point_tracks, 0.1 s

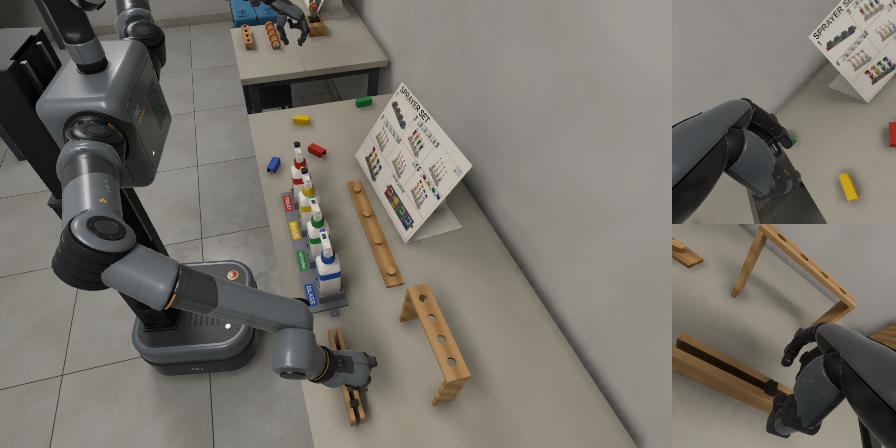R 27 328 873, -1 64 77, 99 -9 9, 21, tips 17 20 108, 26 72 109, 6 44 75, -13 40 67. L -141 -607 1349, -1 64 77, -100 6 -6, 28, tips 17 -24 123, 26 -69 124, 6 -69 124, -13 -40 67. Base. Camera 1720, 0 -65 -76
0: (349.9, 354.2, 0.781)
1: (338.2, 377.6, 0.871)
2: (357.2, 375.2, 0.875)
3: (0.017, 0.020, 0.108)
4: (0.026, 0.072, 0.109)
5: (0.006, 0.044, 0.075)
6: (-0.013, 0.040, 0.067)
10: (289.6, 0.9, 1.257)
11: (285.0, 39.6, 1.347)
12: (299.6, 39.1, 1.350)
13: (0.017, -0.024, 0.123)
14: (0.026, -0.069, 0.124)
15: (0.006, -0.069, 0.124)
16: (-0.013, -0.040, 0.067)
base: (0.000, 0.000, 0.000)

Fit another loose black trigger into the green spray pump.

0: (350.0, 353.6, 0.782)
1: (338.4, 377.3, 0.872)
2: (357.2, 374.9, 0.875)
3: (0.018, 0.021, 0.108)
10: (289.5, 0.9, 1.257)
11: (284.8, 39.5, 1.347)
12: (299.6, 39.1, 1.351)
14: (0.025, -0.070, 0.125)
